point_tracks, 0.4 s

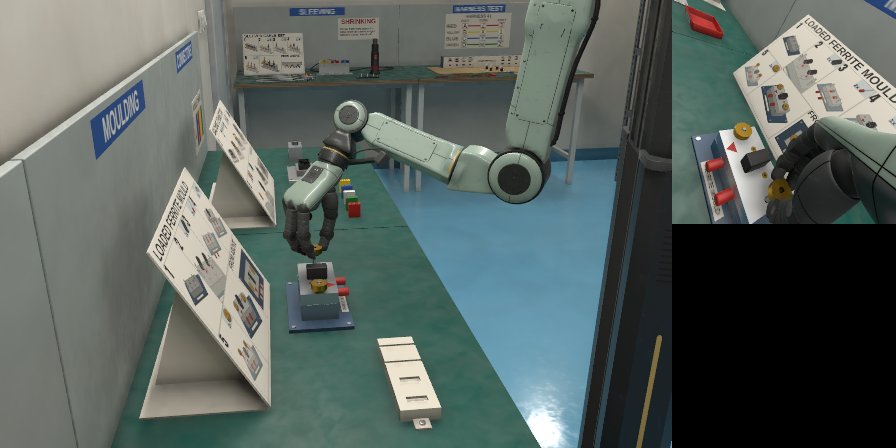R -43 44 1279, 1 94 35, -75 24 -61, 21, tips 19 34 149, 31 74 150, 8 74 150, -13 52 68. Base. Camera 597, -1 -94 -35
0: (311.6, 187.4, 1.237)
1: (321.1, 242.3, 1.292)
2: (305.4, 247.7, 1.267)
3: (0.019, 0.034, 0.149)
4: (0.031, 0.074, 0.150)
5: (0.008, 0.074, 0.150)
6: (-0.013, 0.052, 0.068)
base: (0.000, 0.000, 0.000)

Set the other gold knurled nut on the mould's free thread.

0: (311.5, 188.7, 1.238)
1: (318.2, 244.5, 1.288)
2: (308.1, 247.9, 1.272)
3: (0.022, 0.050, 0.145)
4: (0.030, 0.067, 0.148)
5: (0.008, 0.067, 0.147)
6: (-0.013, 0.051, 0.068)
